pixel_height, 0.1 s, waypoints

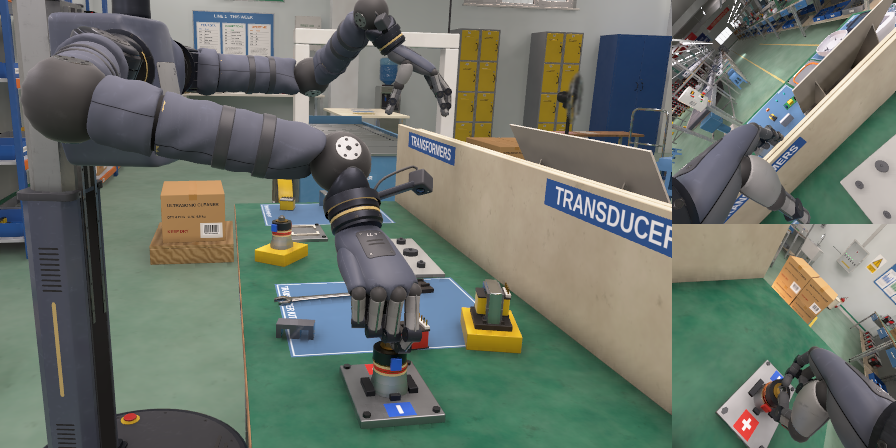R 65 297 622, 1 100 0, 40 -1 -92, 2, tips 17 34 107, 19 57 108, 6 45 62, -10 43 56, -22 42 51. L 174 73 1306, 0 100 0, -100 0 2, 96, tips 15 12 123, 21 -106 124, 4 -106 125, -13 -107 122, -28 -104 102. Base. Camera 358, 1 24 97, 100 -2 0

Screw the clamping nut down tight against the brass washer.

R388353054501523501498t504523485i505479484m500499501r500500500l500500500 L417109284500500500500 B500500500
